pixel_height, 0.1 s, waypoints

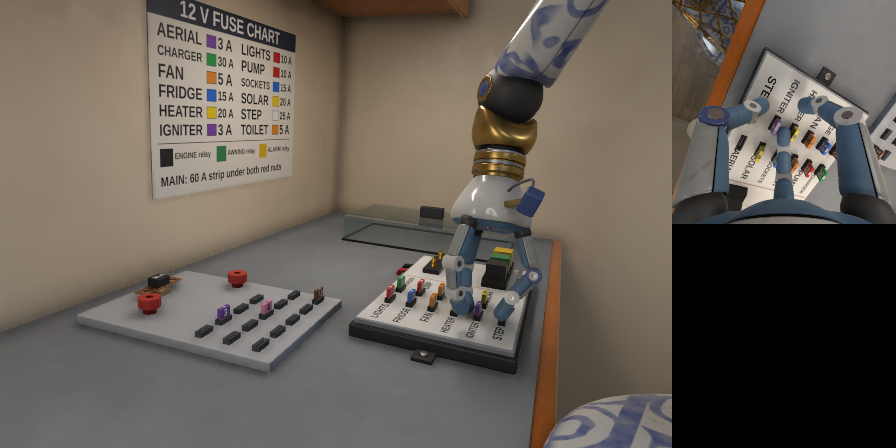R 175 205 548, -13 96 -26, -91 -1 41, 38, tips 0 -27 146, 23 13 147, -24 13 147. Base. Camera 254, 1 21 98, 100 -5 0

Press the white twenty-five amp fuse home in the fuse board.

R475301049500500500501t500501501i500500500m500501499
